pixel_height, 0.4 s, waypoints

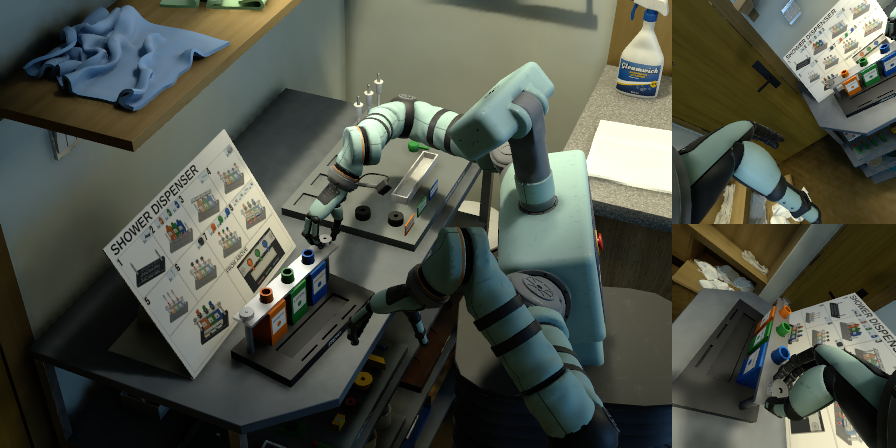R -47 1206 1503, 1 100 1, -84 1 -54, 20, tips 13 23 104, 20 54 105, 5 56 105. L 57 1014 1031, 0 100 0, 99 0 -15, 81, tips 13 10 103, 18 -89 104, 3 -90 105. Base. Camera 1329, -1 61 79, 100 2 0

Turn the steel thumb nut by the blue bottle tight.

R324238124500589501503t500498500i500502500m500501500 L388337315 B500500500
